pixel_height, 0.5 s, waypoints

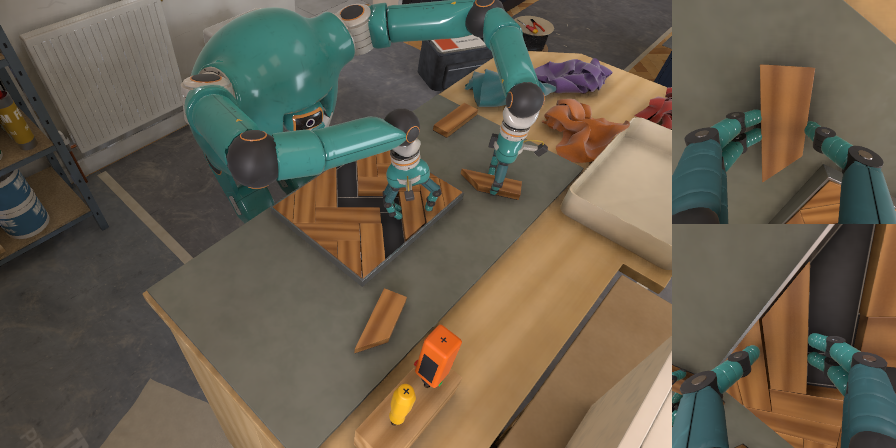R 185 794 740, 23 97 0, -97 23 -1, 53, tips 0 -36 146, 12 34 147, -12 34 147. L 400 805 842, 0 100 0, -30 0 -95, 44, tips 0 31 145, 12 -31 146, -12 -31 147. Base. Camera 841, 1 76 66, 100 -1 0

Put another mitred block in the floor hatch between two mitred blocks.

R413206050500500500501t500500500i500500500m500500500 L495179039500500500485t500486497i500510497m500510497 B500500500
